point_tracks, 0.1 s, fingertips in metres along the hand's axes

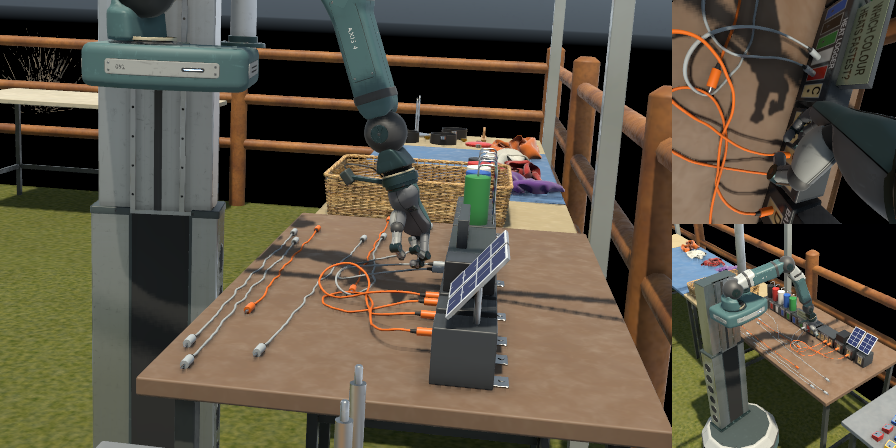R 126 72 1705, -9 90 -43, 61 39 69, 11, tips 17 28 106, 17 66 108, 6 43 74. Base. Camera 498, 4 -98 -21
0: (411.1, 203.2, 1.757)
1: (402.1, 260.9, 1.695)
2: (412.1, 267.3, 1.716)
3 thumb: (0.017, 0.028, 0.106)
4 index: (0.017, 0.066, 0.108)
5 middle: (0.006, 0.043, 0.074)
base: (0.000, 0.000, 0.000)

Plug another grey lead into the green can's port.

0: (409.6, 195.1, 1.754)
1: (394.4, 254.8, 1.704)
2: (407.2, 260.3, 1.721)
3 thumb: (0.017, 0.029, 0.106)
4 index: (0.017, 0.065, 0.107)
5 middle: (0.006, 0.044, 0.074)
base: (0.000, 0.000, 0.001)
